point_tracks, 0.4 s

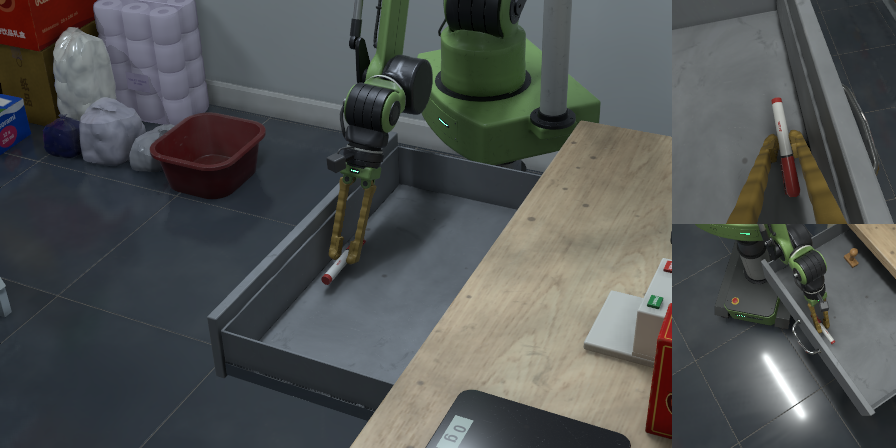R 15 50 1875, -18 96 19, -88 -25 40, 15. Camera 1103, -6 -84 -55
0: (356.6, 184.5, 1.852)
1: (352.8, 254.0, 1.868)
2: (334.9, 248.8, 1.882)

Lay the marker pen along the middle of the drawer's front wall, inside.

0: (355.6, 188.9, 1.856)
1: (347.7, 257.0, 1.875)
2: (337.6, 254.0, 1.883)
